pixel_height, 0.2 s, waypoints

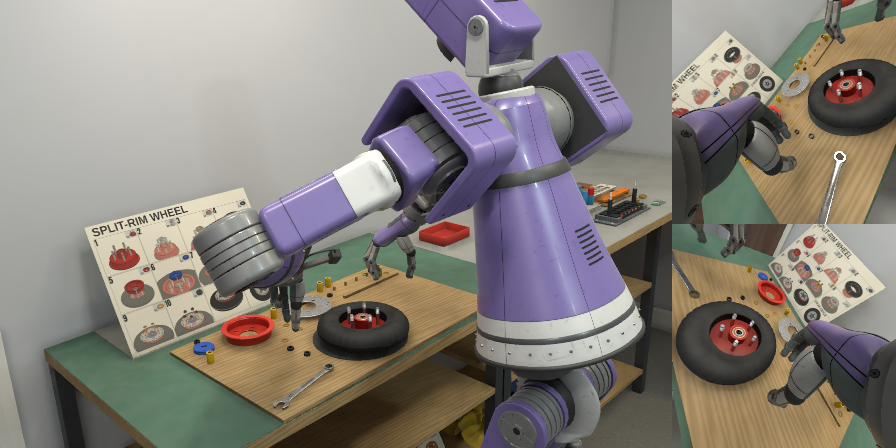R 100 591 1438, 5 100 1, -99 4 17, 59, tips 15 10 124, 21 84 125, 4 84 125, -13 84 121. L -111 588 1218, 0 100 0, 24 0 -97, 29, tips 15 -25 124, 24 -69 125, 6 -69 126, -10 -40 66. Base. Camera 709, -1 31 95, 100 5 0

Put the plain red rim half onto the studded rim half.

R407266122499509504499t500500500i501500500m500500500r500500500 L292318122500500500501t500500500i500499500m500500500r500500500 B500500500
